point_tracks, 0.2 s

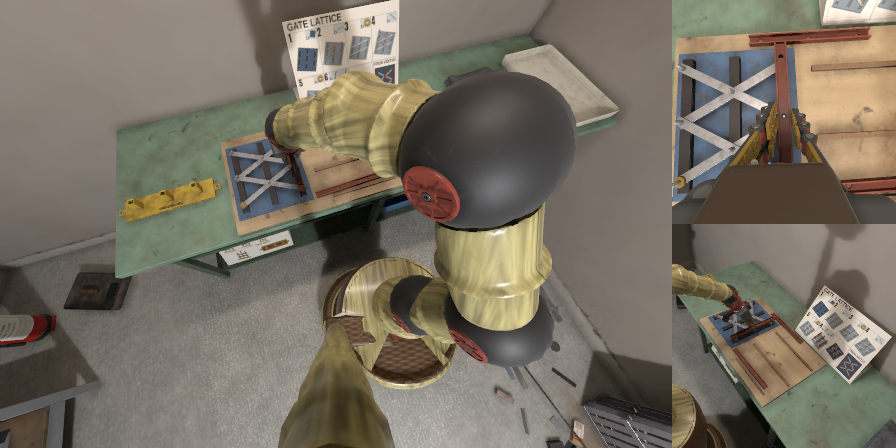R -152 -234 762, -14 -10 99, 95 -29 11, 22. Base. Camera 711, 0 -36 -93
0: (288.0, 145.5, 0.644)
1: (284.4, 155.7, 0.760)
2: (296.2, 152.6, 0.764)
base: (0.000, 0.000, 0.000)

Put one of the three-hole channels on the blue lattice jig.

0: (288.3, 146.6, 0.648)
1: (285.4, 156.4, 0.764)
2: (295.6, 153.7, 0.768)
